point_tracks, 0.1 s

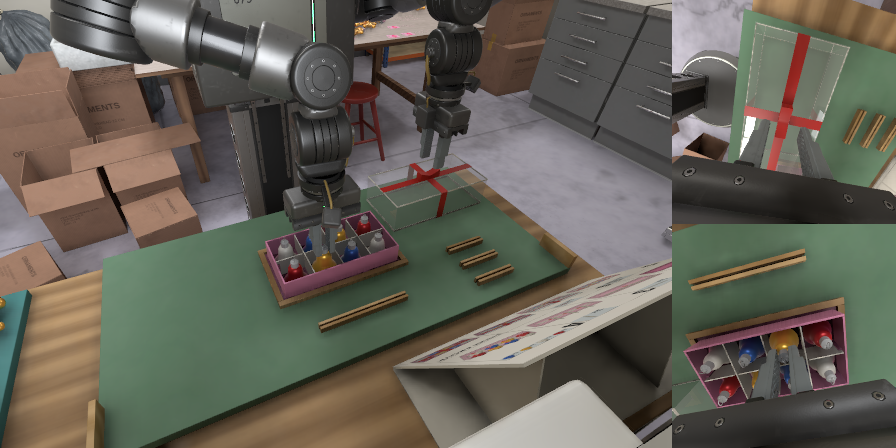R -21 38 646, 0 75 66, -91 27 -30, 13. L 198 -138 777, 0 75 66, 42 60 -68, 36. Base. Camera 540, 0 -75 -66
0: (320.9, 188.1, 0.567)
1: (331.6, 242.4, 0.651)
2: (313.8, 247.9, 0.640)
10: (441.9, 99.7, 0.698)
11: (439.3, 162.8, 0.757)
12: (423.1, 149.8, 0.796)
base: (0.000, 0.000, 0.000)

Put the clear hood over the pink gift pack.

0: (321.1, 190.4, 0.569)
1: (328.3, 245.3, 0.651)
2: (317.5, 248.6, 0.645)
10: (441.2, 104.0, 0.703)
11: (438.6, 166.3, 0.763)
12: (422.6, 153.3, 0.801)
